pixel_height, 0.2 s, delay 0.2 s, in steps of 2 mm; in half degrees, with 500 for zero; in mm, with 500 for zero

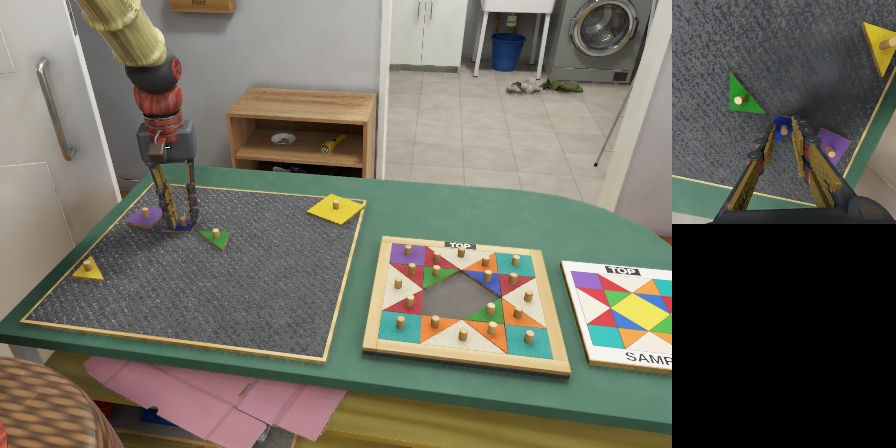R -298 539 863, 0 100 0, -99 0 -13, 26. Camera 1430, -1 55 84, 100 1 0

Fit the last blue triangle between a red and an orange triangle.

R181214444
